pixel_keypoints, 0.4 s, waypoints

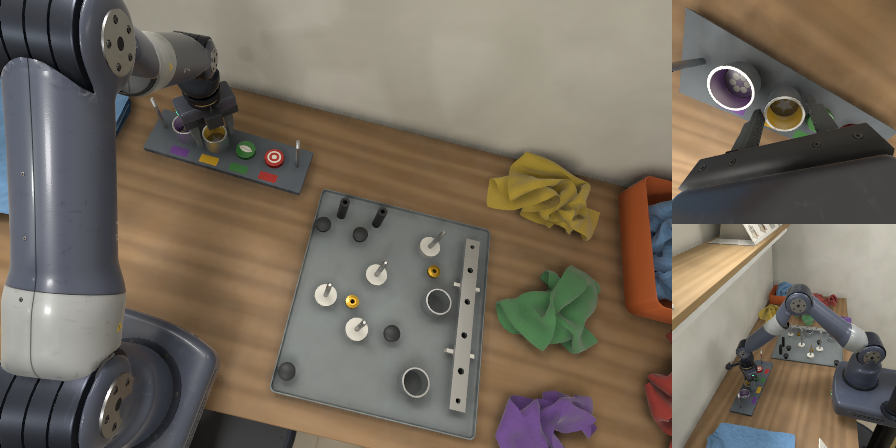R -265 -197 876, -11 38 92, 86 -43 28, 61. Base. Camera 812, 11 -37 -92

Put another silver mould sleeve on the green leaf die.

R382294401373367413410344415 B500500500
